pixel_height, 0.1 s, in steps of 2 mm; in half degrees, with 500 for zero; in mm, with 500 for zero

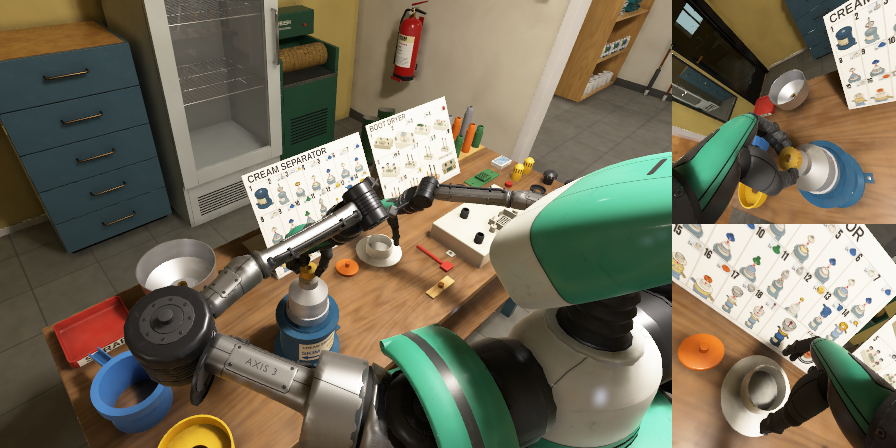R 179 774 903, 0 100 -1, -66 0 75, 96, tips 15 -9 124, 24 102 125, 7 102 125, -10 40 66, -22 39 59. L -23 584 563, 1 100 0, 94 -1 -34, 26, tips 16 -25 124, 23 -67 125, 6 -65 125, -10 -43 56, -22 -42 51. Camera 1586, 4 64 77, 100 -6 0

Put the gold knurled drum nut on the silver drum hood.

R381231406500500500499t500500500i500500500m500500499r500500500l501500499 L307269498500500500485t502483496i498511497m500507497r500501500l501501501
